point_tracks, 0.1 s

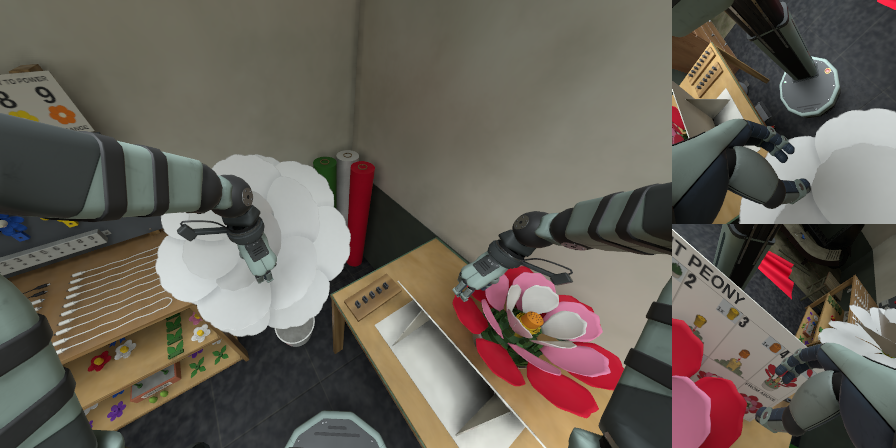R 337 165 549, 24 63 74, -93 37 -1, 40, tips 12 13 104, 20 66 105, 5 66 105, -9 34 55. L -181 96 508, -31 32 89, -58 -81 9, 31, tips 13 -18 104, 20 -61 106, 5 -61 105, -8 -34 55. Base. Camera 825, 0 -71 -71
0: (485.4, 266.9, 0.460)
1: (483.9, 285.9, 0.549)
2: (461.4, 295.0, 0.548)
3: (0.012, 0.013, 0.104)
4: (0.020, 0.066, 0.105)
5: (0.005, 0.066, 0.105)
6: (-0.009, 0.034, 0.055)
10: (254.4, 255.3, 0.401)
11: (249.0, 256.3, 0.511)
12: (261.1, 274.8, 0.506)
13: (0.013, -0.018, 0.104)
14: (0.020, -0.061, 0.106)
15: (0.005, -0.061, 0.105)
16: (-0.008, -0.034, 0.055)
base: (0.000, 0.000, 0.000)

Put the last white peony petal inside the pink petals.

0: (493.7, 257.1, 0.436)
1: (494.3, 277.2, 0.525)
2: (463.6, 289.7, 0.524)
3: (0.013, 0.003, 0.104)
4: (0.020, 0.075, 0.105)
5: (0.005, 0.075, 0.105)
10: (254.2, 255.5, 0.401)
11: (248.8, 256.3, 0.510)
12: (261.1, 275.1, 0.506)
15: (0.005, -0.061, 0.106)
